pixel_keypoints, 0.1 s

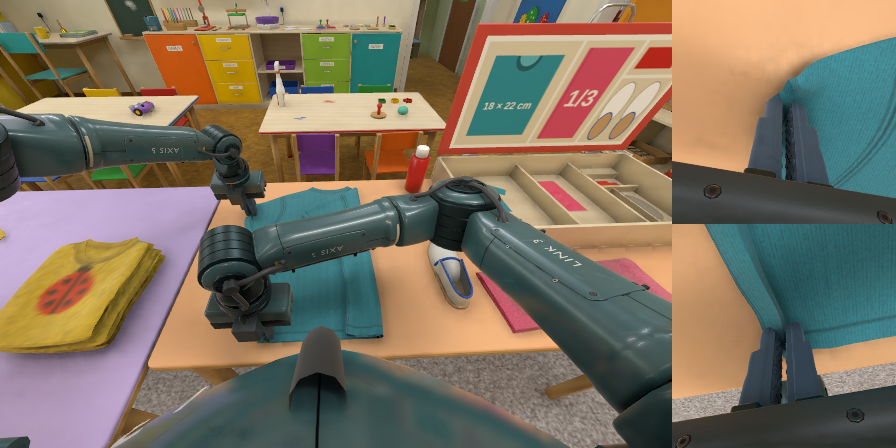R -123 187 423, -1 71 71, 100 -3 4, 6. L -225 -35 643, 0 57 82, 100 -4 3, 5. Base. Head -3 45. Camera 446, 0 -71 -71

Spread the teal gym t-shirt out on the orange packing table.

R412608500420659500438658500 L400431501422479501409480501 B500500500 E501500
